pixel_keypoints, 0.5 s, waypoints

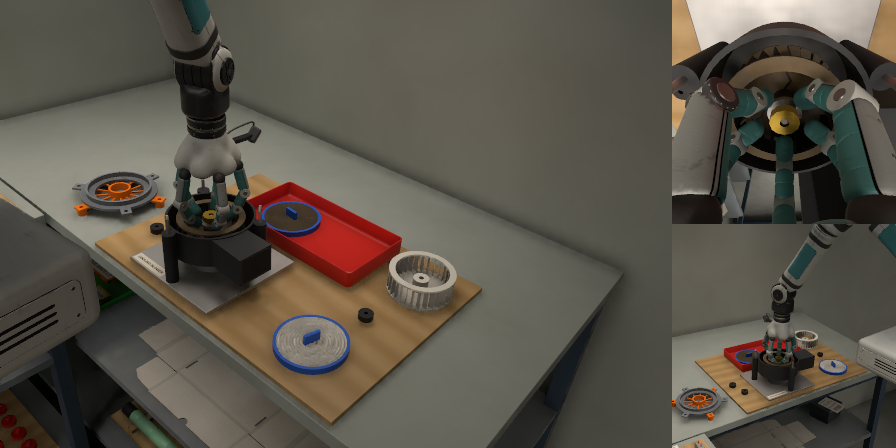R -212 -18 1005, -7 84 53, -10 53 -85, 40, tips 0 -28 147, 27 -9 147, 17 23 147, -16 23 146, -27 -9 146. Base. Camera 652, 7 -84 -53

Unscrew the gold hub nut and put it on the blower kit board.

R372387500378473493371492508t500509500i493503500m495493500r505492500l509503500 B500500500
